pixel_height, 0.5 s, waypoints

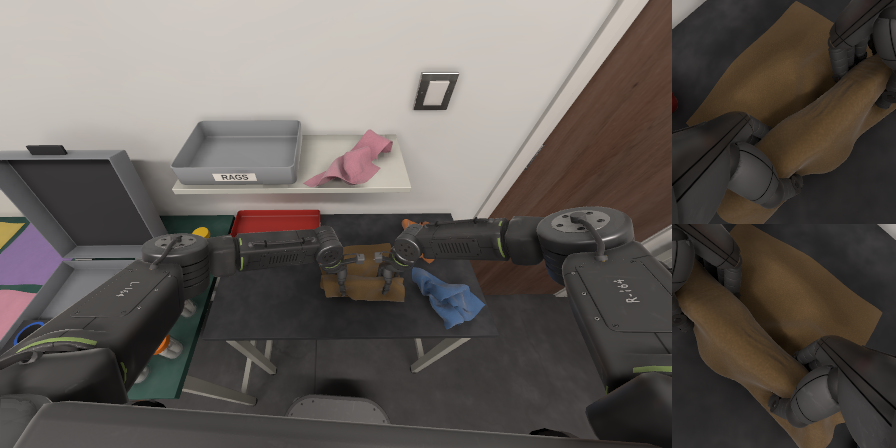R 137 679 300, -11 77 -63, -14 61 78, 9, tips 13 32 103, 18 54 105, 3 52 104, -10 52 102, -23 51 92. L 21 679 301, 13 80 -59, -11 -58 -81, 17, tips 15 -27 103, 17 -58 105, 3 -54 104, -10 -53 103, -24 -56 92. Base. Camera 707, 0 78 63, 100 0 0

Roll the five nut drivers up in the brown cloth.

R380289034473499499491t501513495i499490498m501497499r500497500l500500500 L340289034476500499485t500484495i500511498m500501500r500500500l500501500 B500500500
